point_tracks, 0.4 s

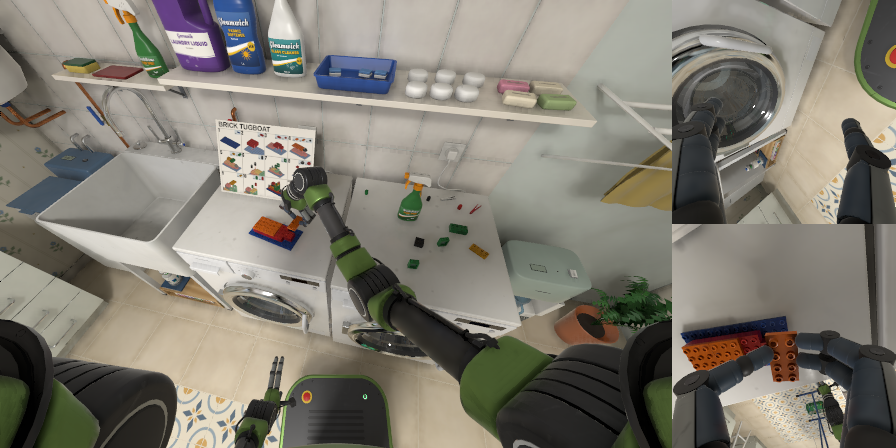R -137 -14 853, -1 61 79, 88 38 -28, 21, tips 0 -19 129, 12 19 130, -12 19 131. L -220 599 908, 0 -13 99, 0 99 13, 126, tips 0 75 145, 12 -74 147, -12 -74 147. Base. Head 0 52. Camera 1595, 0 -62 -78
0: (293.2, 196.2, 0.758)
1: (292.9, 217.2, 0.858)
2: (302.3, 221.4, 0.847)
3: (0.000, -0.019, 0.129)
4: (0.012, 0.019, 0.130)
5: (-0.012, 0.019, 0.131)
10: (270.0, 404.8, 0.789)
11: (279.0, 393.7, 0.918)
12: (277.9, 359.7, 0.898)
13: (0.000, 0.075, 0.145)
14: (0.012, -0.074, 0.147)
15: (-0.012, -0.074, 0.147)
base: (0.000, 0.000, 0.000)
head: (0.001, 0.899)

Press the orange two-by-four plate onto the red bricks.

0: (276.7, 202.9, 0.786)
1: (279.5, 223.1, 0.885)
2: (285.5, 225.5, 0.879)
3: (0.000, -0.016, 0.128)
4: (0.012, 0.017, 0.129)
5: (-0.012, 0.016, 0.130)
